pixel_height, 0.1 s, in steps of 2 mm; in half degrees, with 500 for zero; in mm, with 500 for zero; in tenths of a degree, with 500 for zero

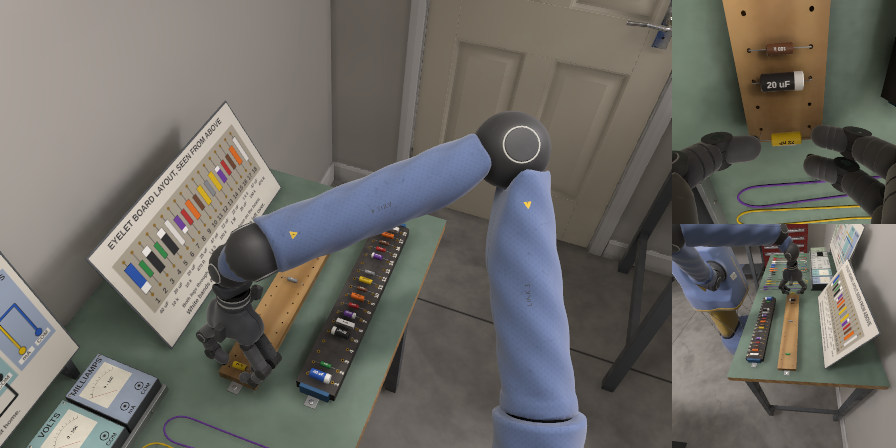R -195 1054 570, -7 98 -19, 87 -3 -49, 42, tips 0 -33 159, 15 34 161, -15 30 160. Base. Camera 1945, 0 75 67, 100 0 0

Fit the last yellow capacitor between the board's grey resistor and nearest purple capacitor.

R239358456500500500485t500502499i500496499m500500500 B500500500
